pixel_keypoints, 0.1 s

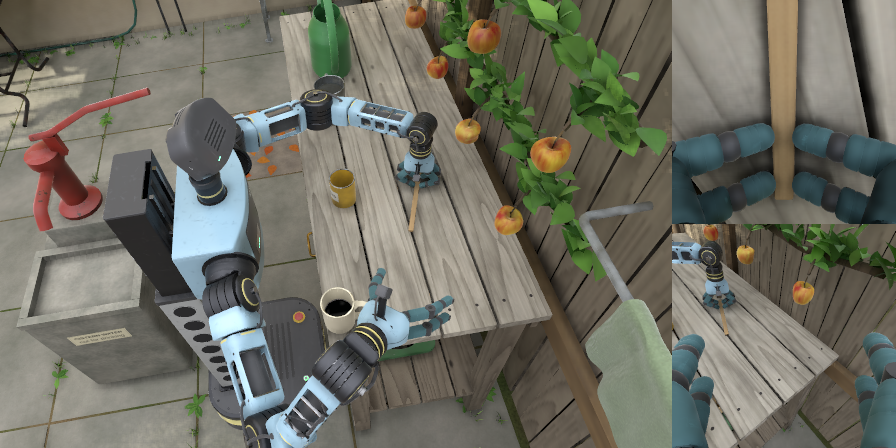R 134 127 877, 57 -39 72, 82 31 -48, 112, tips 19 -66 131, 19 66 131, -19 66 131, -19 -66 131. L 244 -120 1479, 8 60 80, -97 -13 19, 10, tips 19 13 108, 19 -14 108, -19 -13 108, -19 13 108. Camera 1124, -8 -59 -80

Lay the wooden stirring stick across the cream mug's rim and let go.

R540660501543585501609627501 L582392490577434490584435492t500498500i500503499m500503499r500499500
